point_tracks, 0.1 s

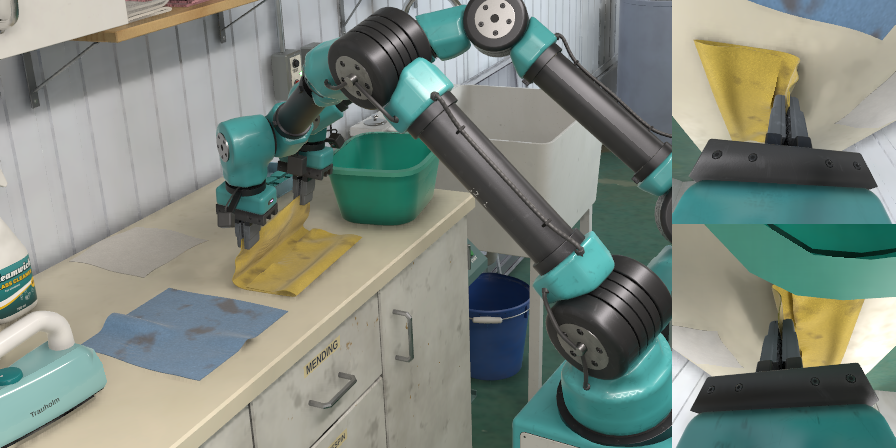R -64 -54 1933, -8 92 37, 90 22 -36, 3. L -155 25 1749, 0 86 51, -90 -22 37, 3. Camera 1635, -7 -93 -36
0: (306.3, 136.7, 1.888)
1: (297.0, 194.0, 1.937)
2: (307.3, 196.5, 1.929)
10: (244.5, 177.4, 1.687)
11: (241.8, 235.5, 1.753)
12: (253.0, 238.5, 1.745)

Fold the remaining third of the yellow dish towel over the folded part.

0: (323.3, 147.4, 1.882)
1: (312.4, 204.3, 1.931)
2: (321.6, 206.8, 1.924)
10: (262.3, 189.9, 1.680)
11: (256.6, 247.0, 1.747)
12: (268.8, 250.7, 1.738)
